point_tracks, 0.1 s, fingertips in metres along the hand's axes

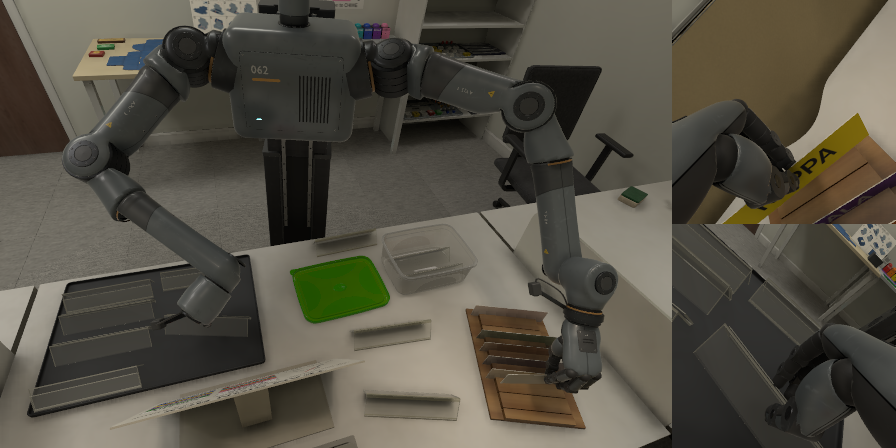R -310 220 865, -6 73 68, -35 -65 67, 15, tips 17 29 124, 25 63 125, 6 58 124, -13 41 61. L 446 315 742, -7 74 67, 8 -67 74, 0, tips 17 -38 124, 24 -51 125, 6 -51 125, -13 -48 121. Base. Camera 814, 7 -73 -68
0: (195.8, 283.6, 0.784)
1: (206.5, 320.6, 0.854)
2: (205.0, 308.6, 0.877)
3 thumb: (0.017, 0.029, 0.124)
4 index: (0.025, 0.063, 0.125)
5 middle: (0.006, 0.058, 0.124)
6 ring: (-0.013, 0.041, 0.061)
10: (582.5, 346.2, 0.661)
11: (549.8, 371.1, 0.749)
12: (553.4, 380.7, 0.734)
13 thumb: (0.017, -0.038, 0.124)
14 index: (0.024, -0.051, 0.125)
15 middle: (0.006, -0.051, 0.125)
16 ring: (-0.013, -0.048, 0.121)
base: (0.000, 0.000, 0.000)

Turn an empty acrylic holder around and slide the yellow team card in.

0: (197.0, 291.8, 0.773)
1: (207.7, 325.8, 0.847)
2: (206.1, 318.8, 0.860)
3 thumb: (0.016, 0.035, 0.122)
4 index: (0.025, 0.057, 0.124)
5 middle: (0.006, 0.059, 0.123)
10: (582.4, 346.6, 0.661)
11: (549.7, 371.4, 0.749)
12: (553.3, 381.1, 0.734)
13 thumb: (0.019, -0.050, 0.119)
14 index: (0.023, -0.044, 0.122)
15 middle: (0.006, -0.050, 0.124)
16 ring: (-0.013, -0.046, 0.120)
